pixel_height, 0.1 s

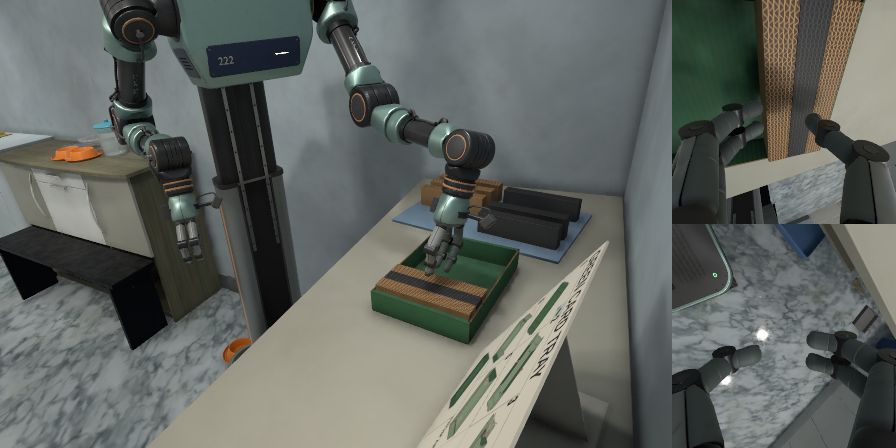R -348 441 805, 11 95 -28, 24 -30 -92, 40, tips 0 -29 130, 12 28 131, -12 28 131. L 160 456 729, -28 95 -15, -58 -29 -76, 42, tips 0 30 146, 12 -29 147, -12 -29 147. Base. Camera 547, -4 43 90, 100 9 0

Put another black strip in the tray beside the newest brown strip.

R197259106500500500499t500500500i500500500m500500500 L436262095500500500501t500501500i500499500m500499500 B500500500
